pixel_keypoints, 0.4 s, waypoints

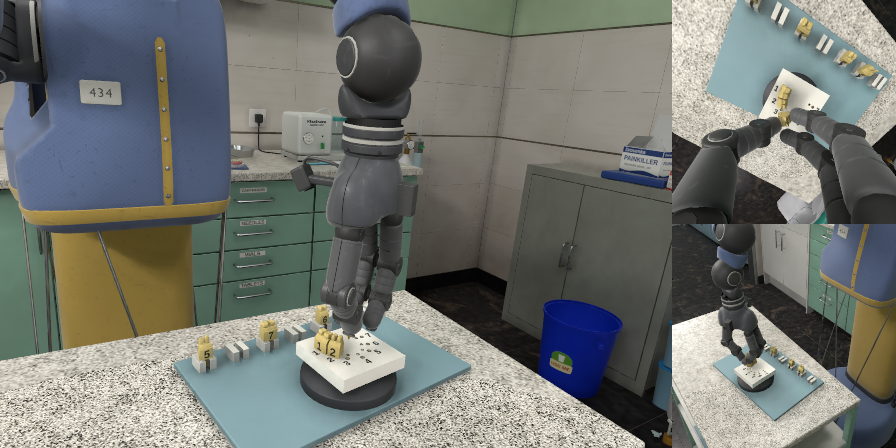R 24 97 523, -6 94 32, 46 -26 85, 3, tips 0 -14 176, 15 16 178, -15 6 176. Base. Camera 1201, 6 -96 -27

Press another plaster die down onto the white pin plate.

R530483503517642506524632499t500507497i500491497m500500500 B500500500
